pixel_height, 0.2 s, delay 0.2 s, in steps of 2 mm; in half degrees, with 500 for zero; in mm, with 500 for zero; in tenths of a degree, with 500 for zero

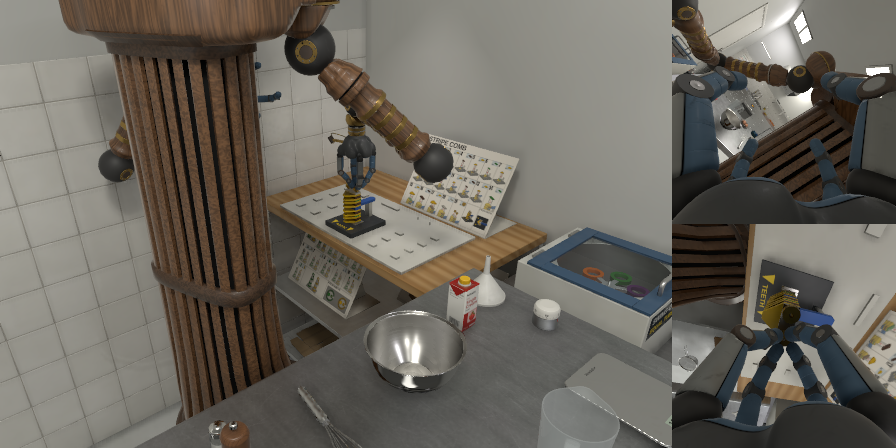R 58 667 1699, 0 100 0, 99 1 15, 14, tips 0 -16 179, 17 -2 179, 1 18 180, -17 3 179. L -263 329 1668, 66 -30 -69, 3 -90 43, 138, tips 0 79 179, 78 0 179, 0 -79 179, -78 0 179. Base. Camera 1714, -1 44 90, 100 2 0

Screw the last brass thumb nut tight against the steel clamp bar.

R356183523500500500499t500498500i498502499m499497498r501492499 L256090693500500500501t500500500i500500500m500500500r500500500 B500500500
